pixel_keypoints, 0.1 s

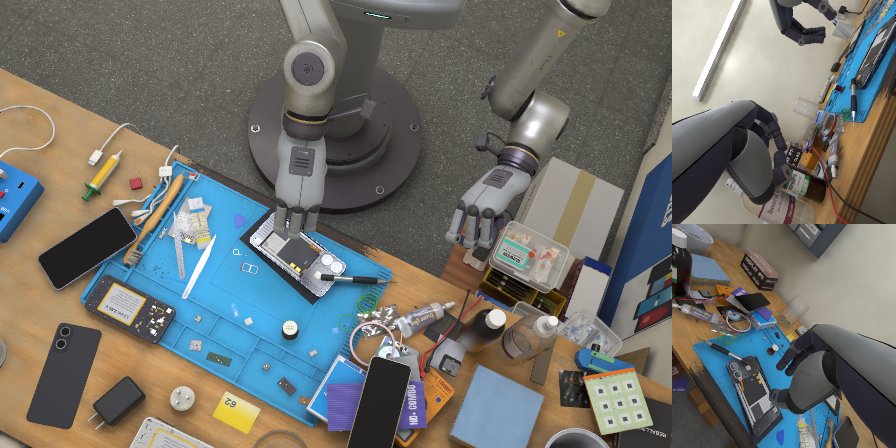R -52 -19 1094, -13 42 90, -8 90 -43, 30, tips 17 28 137, 25 74 138, 5 74 138, -14 76 134. L 218 50 1118, -10 94 33, 67 -18 72, 0, tips 16 -42 111, 23 -55 113, 6 -32 81, -11 -28 71. Camera 1154, 7 -37 -93

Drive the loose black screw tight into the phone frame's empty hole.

R502460515493492513491534513t500500500i500500500m500500500r500500500 L668444497652546504645551500t501495498i500504497m500499506r500499505
